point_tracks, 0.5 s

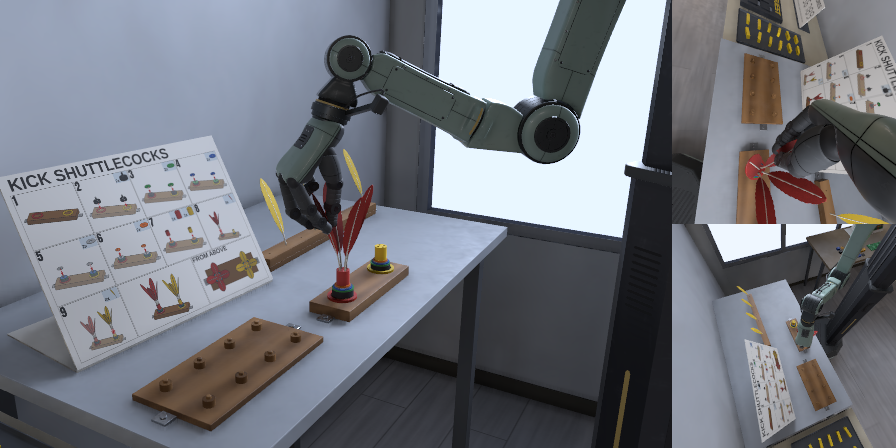R -17 -6 1099, 27 86 43, -86 41 -29, 0, tips 20 49 148, 31 63 150, 6 64 149, -13 51 68. Base. Camera 1344, 1 -95 -31
0: (303.3, 153.6, 1.048)
1: (329.7, 216.9, 1.102)
2: (319.2, 221.9, 1.096)
3: (0.020, 0.049, 0.148)
4: (0.031, 0.063, 0.150)
5: (0.006, 0.064, 0.149)
6: (-0.013, 0.051, 0.068)
base: (0.000, 0.000, 0.000)

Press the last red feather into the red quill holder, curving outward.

0: (298.9, 150.6, 1.070)
1: (327.8, 215.6, 1.110)
2: (316.2, 219.4, 1.110)
3: (0.024, 0.078, 0.134)
4: (0.027, 0.047, 0.143)
5: (0.006, 0.052, 0.142)
